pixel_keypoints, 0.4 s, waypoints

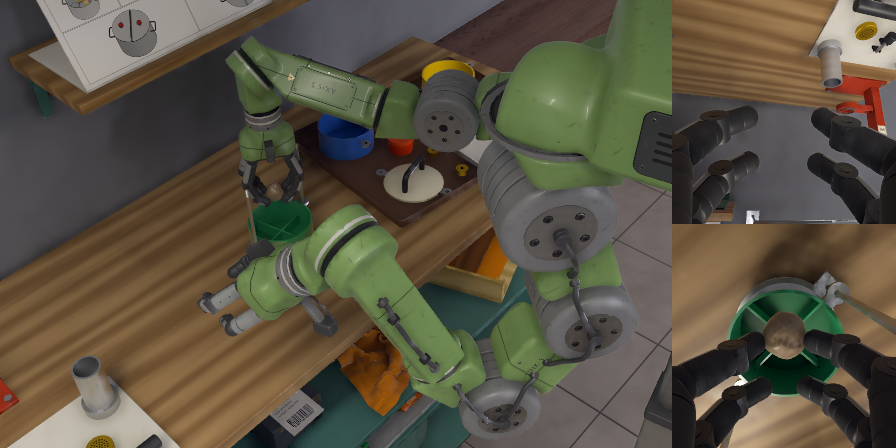R -109 -57 1392, 6 75 66, 98 -18 11, 25, tips 18 -19 147, 18 21 147, -18 17 146, -18 -17 146. L -131 90 991, -58 25 77, -54 59 -60, 35, tips 18 26 147, 18 -26 146, -18 -26 146, -18 26 146. Base. Camera 997, -6 -74 -67

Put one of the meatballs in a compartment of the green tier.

R431374505431458505447453504t500504499i500495499m500500500r500500500 L446577500381628499410583501t500501500i500500501m500500501r500500501 B500500500
